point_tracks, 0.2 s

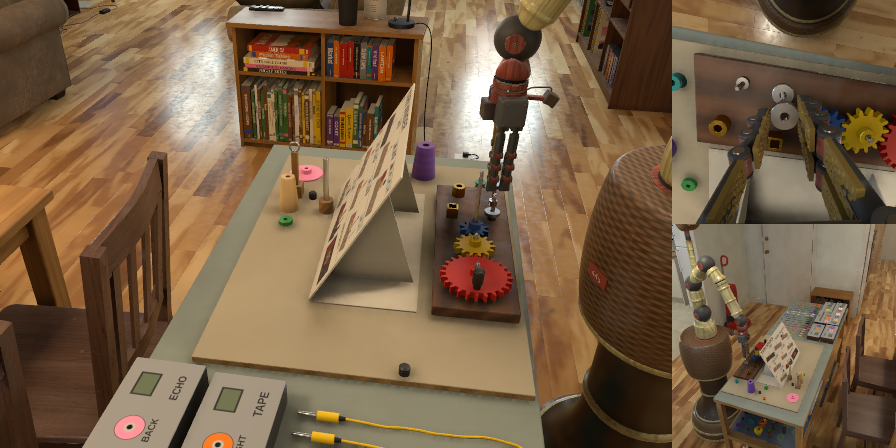R 320 -95 1300, -1 85 53, 5 53 -85, 30. Base. Camera 751, 0 -85 -53
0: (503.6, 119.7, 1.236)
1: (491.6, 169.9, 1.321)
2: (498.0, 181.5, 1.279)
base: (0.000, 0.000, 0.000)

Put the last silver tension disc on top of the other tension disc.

0: (505.3, 124.1, 1.243)
1: (493.6, 174.3, 1.325)
2: (499.4, 184.7, 1.288)
